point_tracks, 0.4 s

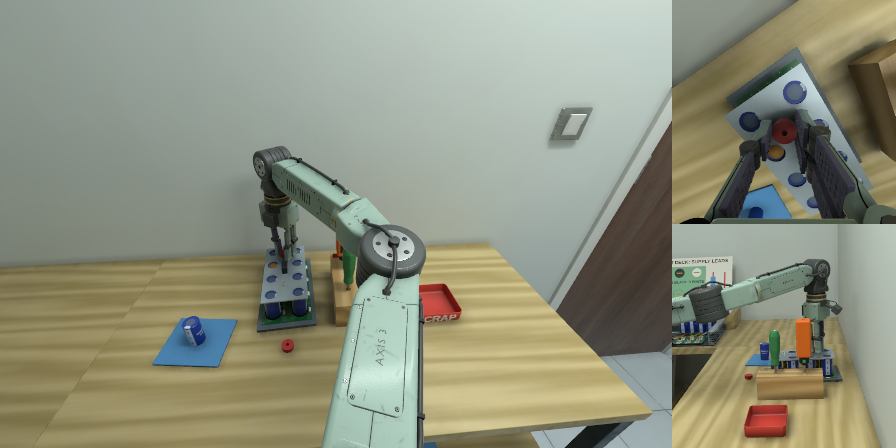R -141 72 746, 0 85 52, 90 22 -37, 26. Base. Camera 552, 0 -85 -52
0: (278.5, 210.9, 0.684)
1: (276.5, 247.3, 0.755)
2: (290.4, 251.6, 0.738)
base: (0.000, 0.000, 0.000)

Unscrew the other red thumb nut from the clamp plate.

0: (278.6, 210.9, 0.683)
1: (273.2, 251.9, 0.737)
2: (293.3, 246.9, 0.756)
